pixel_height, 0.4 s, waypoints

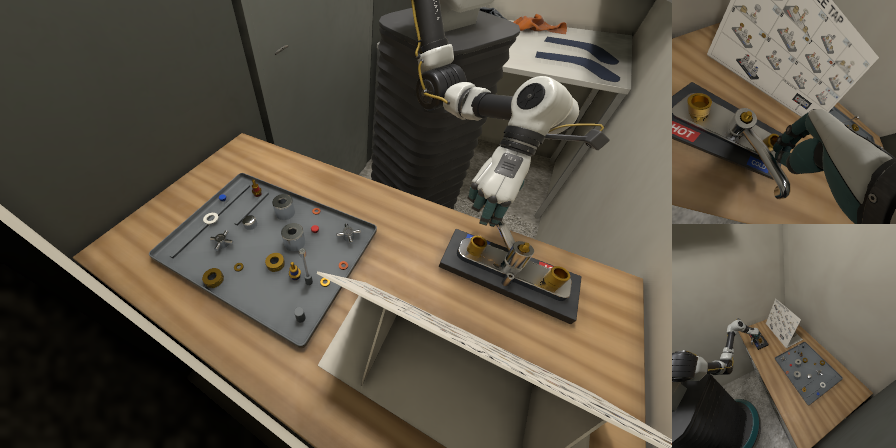R 294 479 410, 0 100 0, -59 0 -81, 0, tips 15 42 124, 23 51 125, 7 51 125, -10 41 61, -21 40 54. Base. Camera 589, -3 76 65, 100 4 0

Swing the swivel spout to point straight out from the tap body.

R495215111500466500500t500503499i499498499m500498499r500500500l500500500 B500500500
